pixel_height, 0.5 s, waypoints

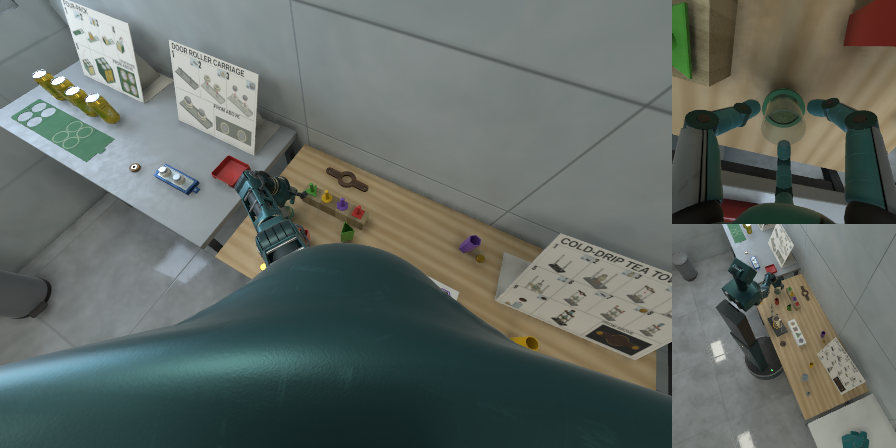R -194 816 451, 0 100 0, -65 0 -76, 64, tips 0 -40 152, 35 20 153, -35 20 153. Base. Camera 882, 0 90 43, 100 0 0

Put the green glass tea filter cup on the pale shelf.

R283208065500500500488t500505500i495497500m505497500 B500500500
